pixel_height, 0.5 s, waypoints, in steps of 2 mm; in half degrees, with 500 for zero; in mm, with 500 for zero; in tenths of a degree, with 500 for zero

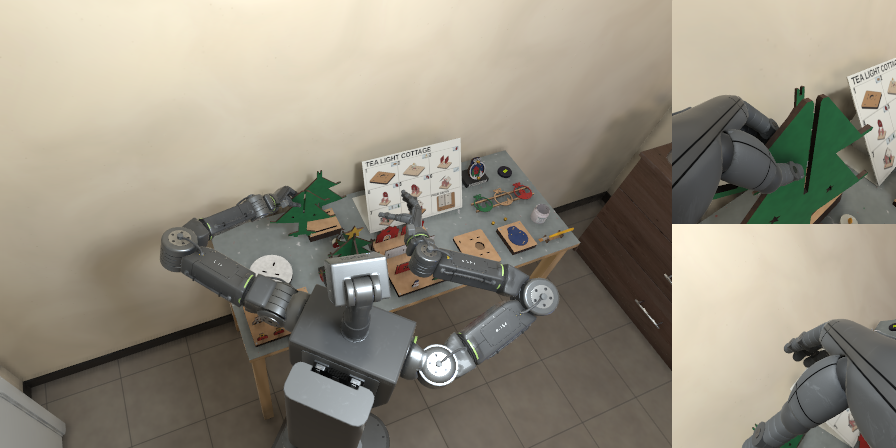R 216 1080 869, -72 20 67, 67 -5 74, 81, tips 13 -10 103, 18 89 104, 3 90 105, -11 90 102, -24 88 86. L -57 1342 1073, 66 74 11, 2 13 -99, 2, tips 14 -32 105, 18 -47 105, 4 -44 105, -11 -41 102, -24 -42 92. Base. Camera 2436, 4 80 59, 100 -5 0

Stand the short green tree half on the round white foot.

R393203678500500500500 L265229532502529500498t500489496i499505498m500503499r500502499l500500500 B500500500
